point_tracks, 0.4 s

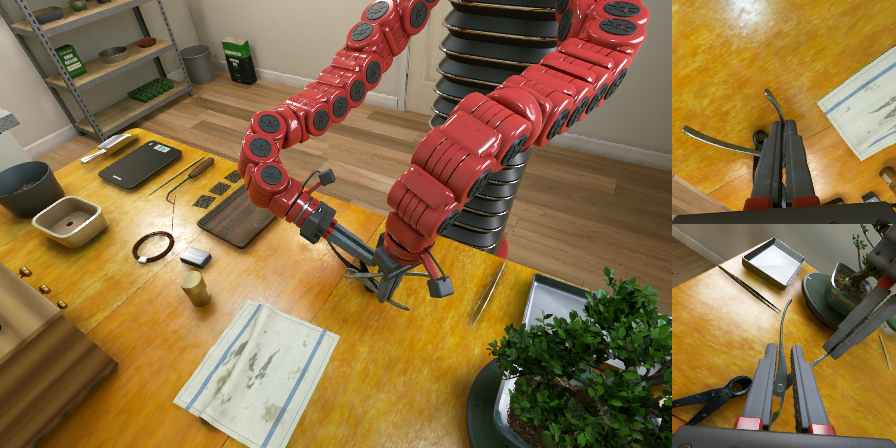R 64 62 695, 82 57 8, -21 42 -88, 14. L 86 122 638, -11 64 76, -85 34 -41, 3. Camera 679, -7 -70 -71
0: (316.7, 219.3, 0.686)
1: (369.6, 250.9, 0.710)
2: (367.2, 259.9, 0.680)
10: (401.0, 253.6, 0.546)
11: (378.8, 295.8, 0.633)
12: (389.0, 290.4, 0.642)

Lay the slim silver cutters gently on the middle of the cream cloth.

0: (317.9, 218.5, 0.686)
1: (370.4, 249.8, 0.713)
2: (368.7, 258.7, 0.682)
10: (402.5, 253.5, 0.547)
11: (380.1, 294.7, 0.635)
12: (389.3, 290.2, 0.643)
